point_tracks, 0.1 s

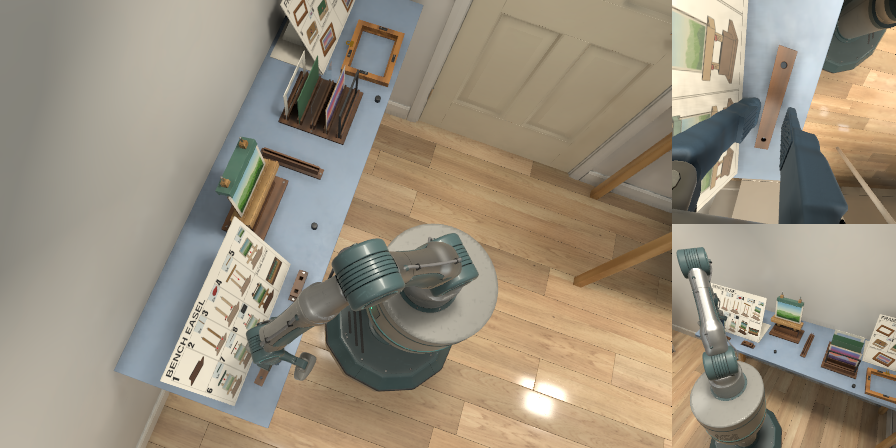R -163 362 1431, -1 37 93, 91 38 -14, 30. Base. Camera 1525, 9 -33 -94
0: (270.0, 350.6, 1.319)
1: (266.2, 353.1, 1.434)
2: (282.9, 360.9, 1.427)
base: (0.000, 0.000, 0.000)

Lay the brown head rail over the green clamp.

0: (270.3, 352.0, 1.341)
1: (266.5, 354.5, 1.456)
2: (282.9, 362.2, 1.449)
